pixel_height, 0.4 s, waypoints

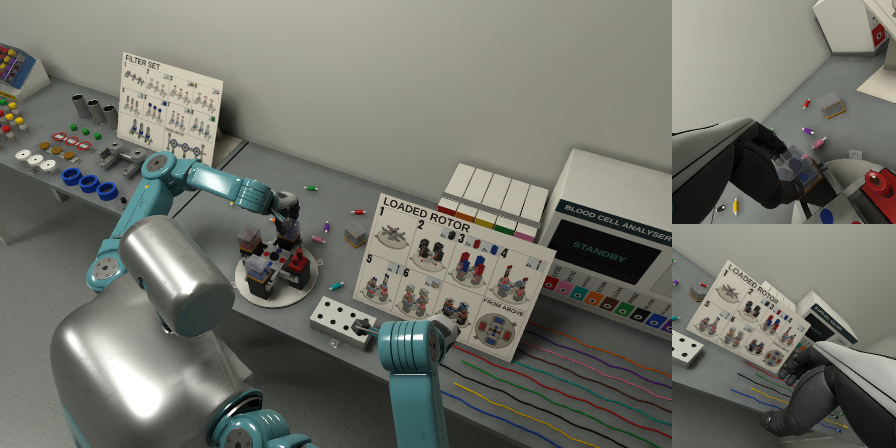R 160 780 401, 0 100 0, 71 0 71, 51, tips 15 14 124, 21 79 125, 4 80 125. L -131 961 878, -1 100 1, -43 0 -90, 34, tips 16 -22 124, 21 -71 125, 4 -71 125. Base. Camera 1092, 0 74 68, 100 0 0

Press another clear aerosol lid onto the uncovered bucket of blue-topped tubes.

R427356311500500500499t500500500i500500500m500500500 L287228116500500500485t504465487i499524492m500513495 B500500500
